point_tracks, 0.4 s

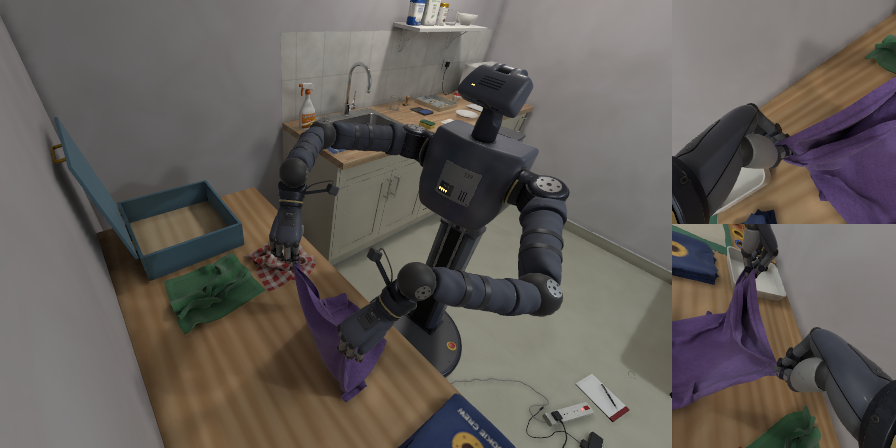R -112 90 833, -9 78 62, -4 62 -79, 0, tips 14 48 123, 22 50 126, 5 47 125, -13 47 122, -28 49 109. L 27 263 706, -16 69 71, 84 -28 47, 0, tips 13 -45 124, 22 -50 126, 3 -49 126, -12 -47 122, -28 -49 109. Base. Camera 1690, 9 -78 -62
0: (292.5, 221.3, 0.759)
1: (292.7, 254.6, 0.841)
2: (291.6, 259.9, 0.825)
3: (0.014, 0.048, 0.123)
4: (0.022, 0.050, 0.126)
5: (0.005, 0.047, 0.125)
6: (-0.013, 0.047, 0.122)
7: (-0.028, 0.049, 0.109)
10: (358.8, 315.2, 0.621)
11: (350.8, 339.1, 0.711)
12: (343.4, 343.2, 0.701)
13: (0.013, -0.045, 0.124)
14: (0.022, -0.050, 0.126)
15: (0.003, -0.049, 0.126)
16: (-0.012, -0.047, 0.122)
17: (-0.028, -0.049, 0.109)
base: (0.000, 0.000, 0.000)

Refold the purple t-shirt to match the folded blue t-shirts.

0: (292.7, 221.2, 0.759)
1: (292.9, 254.5, 0.841)
2: (291.7, 259.8, 0.825)
3: (0.021, 0.085, 0.098)
4: (0.018, 0.025, 0.112)
5: (0.005, 0.035, 0.118)
6: (-0.013, 0.048, 0.122)
7: (-0.028, 0.050, 0.109)
10: (345.5, 321.8, 0.652)
11: (339.8, 345.2, 0.740)
12: (332.4, 349.3, 0.730)
13: (0.022, -0.085, 0.097)
14: (0.018, -0.025, 0.112)
15: (0.006, -0.035, 0.118)
16: (-0.012, -0.048, 0.122)
